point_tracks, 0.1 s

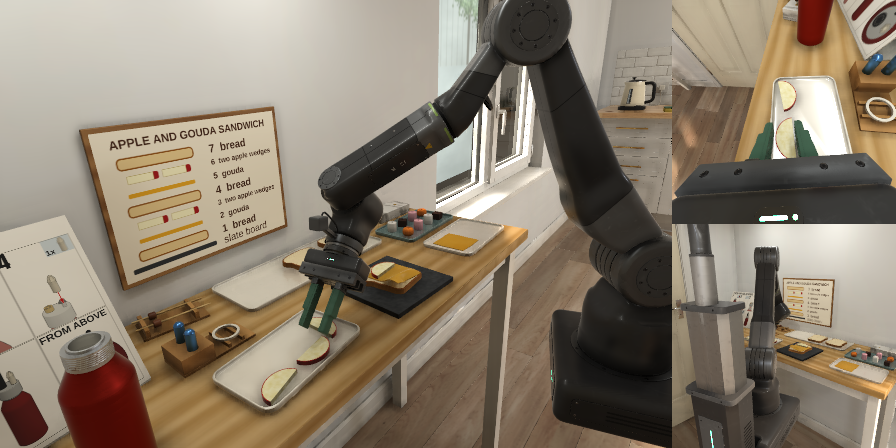R -35 165 676, -34 88 -33, -84 -13 52, 29. Base. Camera 1294, -7 -94 -34
0: (338.3, 256.6, 0.716)
1: (326.4, 326.0, 0.663)
2: (302.4, 318.5, 0.689)
base: (0.000, 0.000, 0.000)

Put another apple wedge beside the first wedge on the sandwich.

0: (338.2, 256.5, 0.716)
1: (329.2, 326.7, 0.661)
2: (299.9, 317.5, 0.692)
